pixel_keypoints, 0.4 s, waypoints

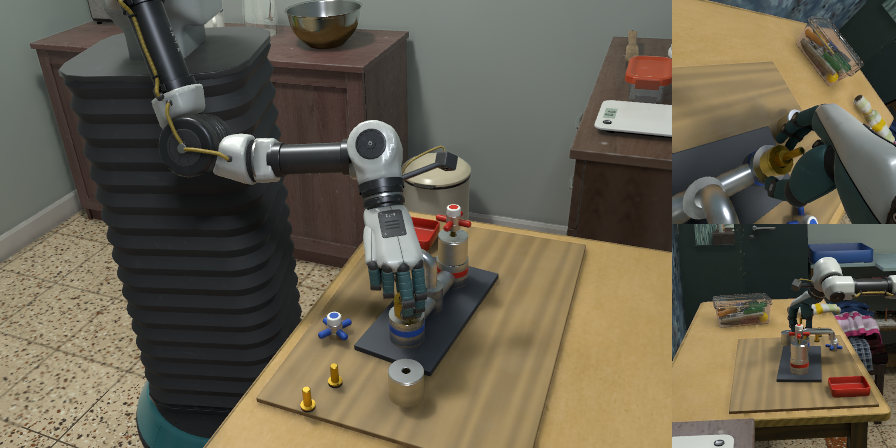R 102 108 983, 8 86 50, 14 49 -86, 42, tips 15 18 124, 24 75 125, 6 75 125, -10 40 66, -22 39 59. Base. Camera 682, -7 -86 -50

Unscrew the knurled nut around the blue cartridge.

R568505501580595493558625509t500500500i500501500m500501500r500500499l501500499 B500500500
